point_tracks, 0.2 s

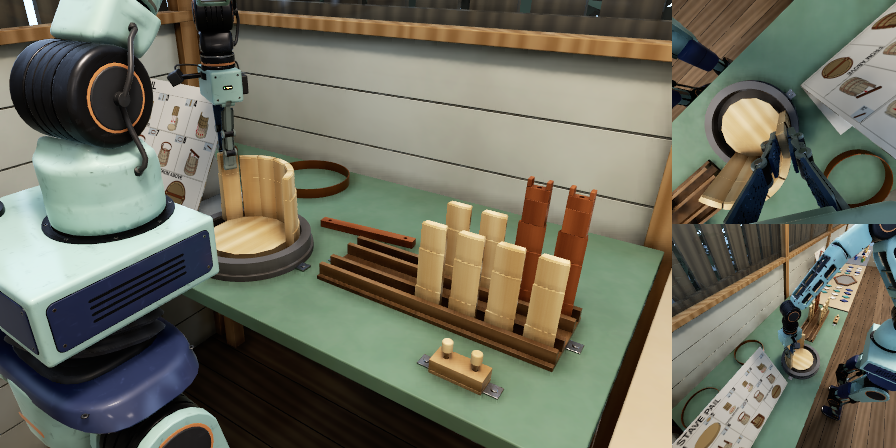R -222 -136 1112, 1 89 45, -46 -40 79, 14. Base. Camera 545, -1 -89 -45
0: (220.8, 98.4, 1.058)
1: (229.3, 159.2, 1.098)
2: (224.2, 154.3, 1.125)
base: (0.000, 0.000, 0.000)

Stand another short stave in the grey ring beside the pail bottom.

0: (220.7, 101.2, 1.060)
1: (228.1, 160.7, 1.106)
2: (225.1, 157.6, 1.122)
